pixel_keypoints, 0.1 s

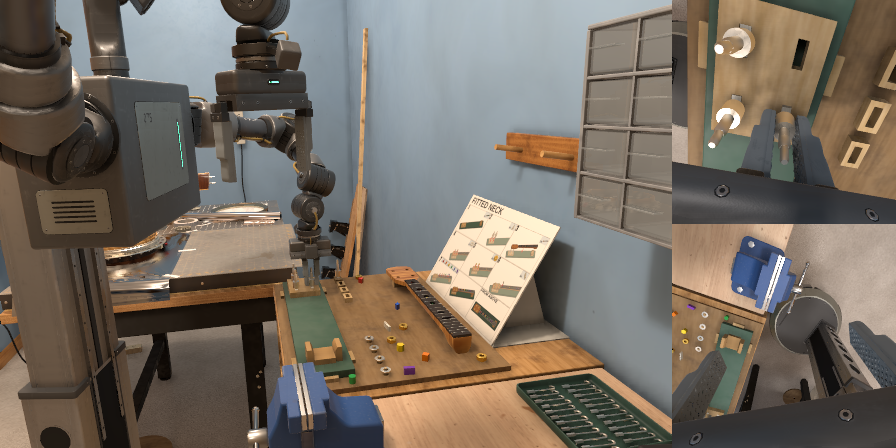R -89 -75 647, 4 97 23, -73 19 -66, 110. L -68 158 1368, 4 97 24, 98 -8 15, 17. Base. Camera 1417, -4 -97 -23

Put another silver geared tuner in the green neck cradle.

R425273500 L473523501478584500471584501 B500500500
